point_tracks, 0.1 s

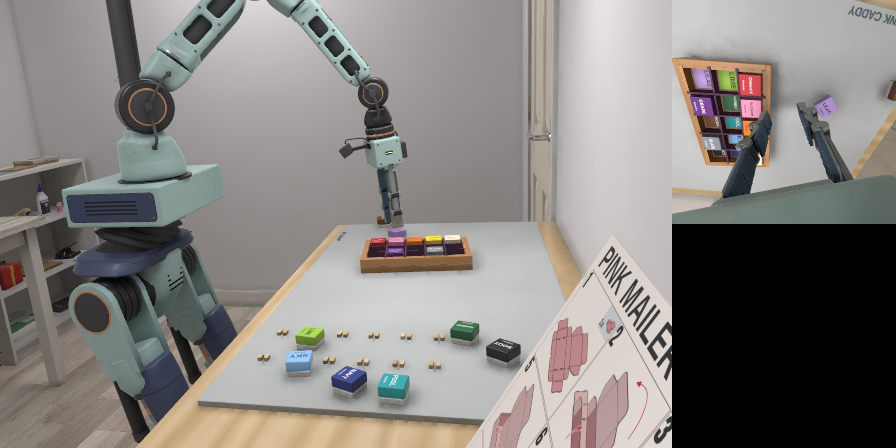R 131 -19 1320, 17 95 25, -20 -22 96, 44. Base. Camera 401, -8 -97 -24
0: (384.0, 163.7, 1.290)
1: (396.2, 217.7, 1.290)
2: (387.9, 212.0, 1.351)
base: (0.000, 0.000, 0.000)

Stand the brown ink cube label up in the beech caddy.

0: (382.8, 159.8, 1.342)
1: (397.4, 210.8, 1.350)
2: (381.0, 207.0, 1.403)
